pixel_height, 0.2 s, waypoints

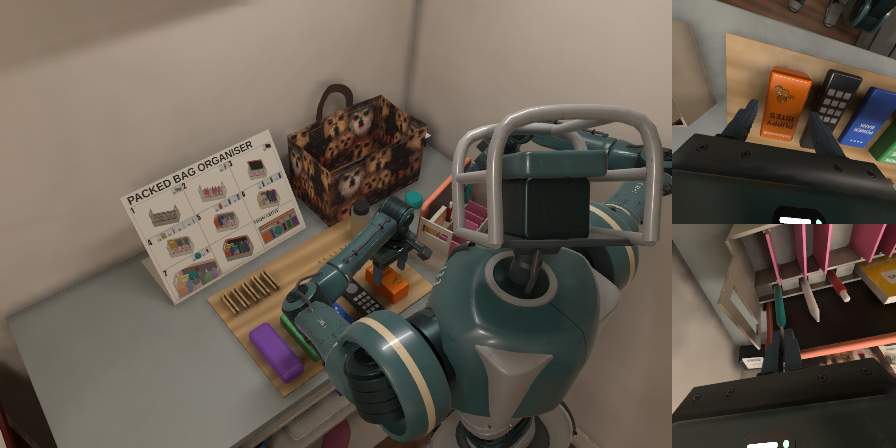R 378 929 1110, -37 88 29, -61 0 -79, 4. L 139 1028 834, 0 100 0, -77 0 -63, 69. Base. Camera 1102, 0 72 70, 100 -1 0

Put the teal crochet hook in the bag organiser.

R471174161500500500496 L388274063 B500500500
